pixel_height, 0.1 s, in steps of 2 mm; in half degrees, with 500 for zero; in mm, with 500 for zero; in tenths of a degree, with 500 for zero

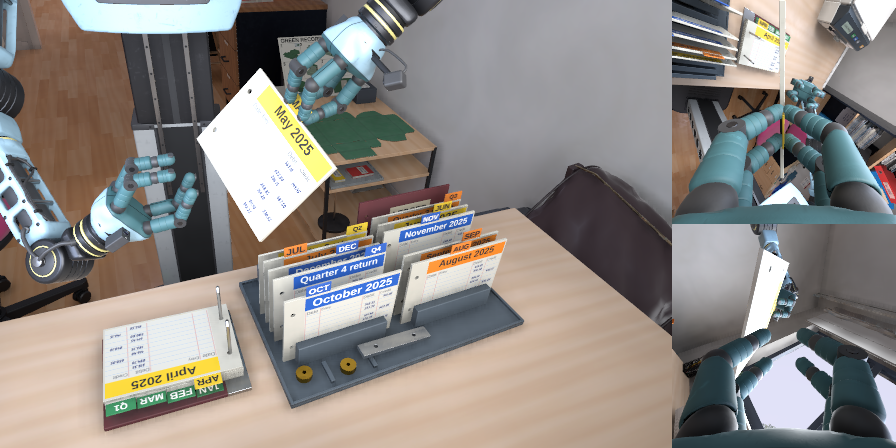R -199 364 586, 80 -58 17, -54 -81 -24, 26, tips 19 -21 131, 19 21 131, -19 21 131, -19 -21 131. L -31 267 635, -66 73 -17, -51 -60 -61, 0, tips 18 5 130, 19 -6 131, -19 -6 131, -19 5 130. Base. Camera 1438, 4 59 81, 100 -6 0

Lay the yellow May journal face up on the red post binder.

R177175539500497499501t500500500i500501500m500500500r500500500 L289085597467525516500t500476484i500536472m500535473r500466473 B500500500
